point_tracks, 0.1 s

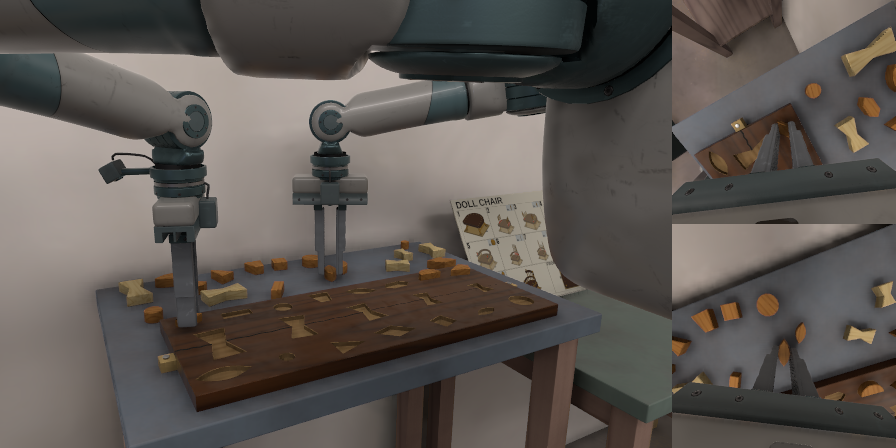R -10 77 940, 0 97 23, 100 0 0, 21. L -201 122 707, 0 97 24, -14 -24 96, 17. Base. Camera 318, 0 -97 -23
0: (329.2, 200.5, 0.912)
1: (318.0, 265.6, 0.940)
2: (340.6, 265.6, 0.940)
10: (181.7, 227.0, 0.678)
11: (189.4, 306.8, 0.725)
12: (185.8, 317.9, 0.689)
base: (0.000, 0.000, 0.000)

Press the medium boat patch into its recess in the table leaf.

0: (329.5, 185.5, 0.904)
1: (321.3, 251.4, 0.932)
2: (337.9, 251.8, 0.930)
10: (181.5, 233.9, 0.678)
11: (188.6, 314.9, 0.720)
12: (185.8, 323.4, 0.693)
